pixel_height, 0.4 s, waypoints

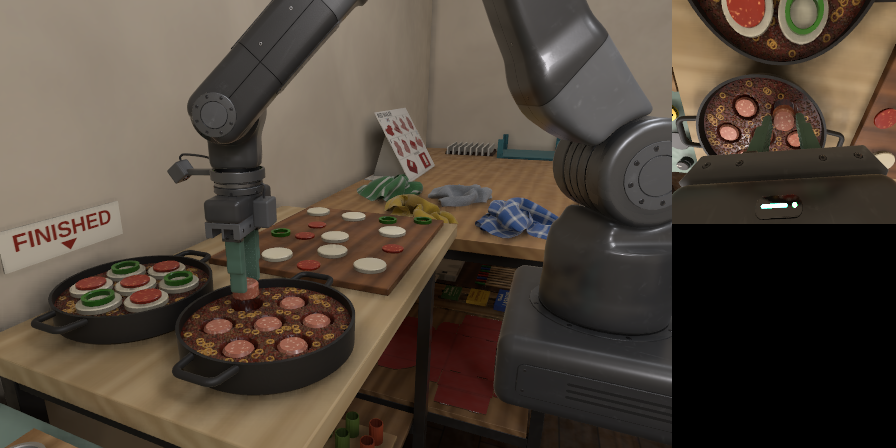R -128 250 580, 0 100 0, 22 0 98, 34. Base. Camera 320, 0 29 96, 100 1 0

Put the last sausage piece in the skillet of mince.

R246294044500501500508 B500500500
